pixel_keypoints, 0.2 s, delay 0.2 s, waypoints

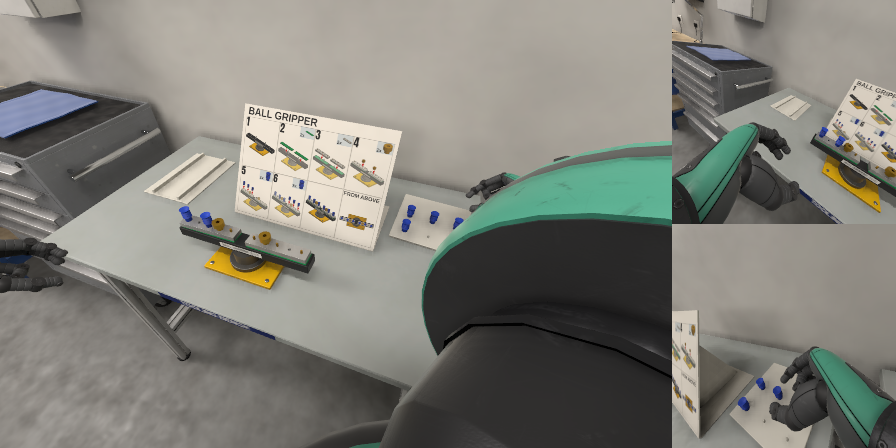R 327 -55 677, -76 35 54, 14 -73 67, 18, tips 15 24 124, 15 70 126, 6 44 74, -10 40 66, -21 39 60. L -462 72 465, 65 20 73, 51 60 -61, 40, tips 15 -19 124, 24 -75 125, 7 -74 125, -10 -40 66, -22 -39 59. Base. Head -42 43. Camera 567, 2 -72 -70

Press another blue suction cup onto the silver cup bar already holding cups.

R689463574635494581635477583t500500500i501501500m500500500r500500500l500500500 L116555498216588496220546502t500500500i500500500m500500500r500500500l500500499 B500500500 E501500
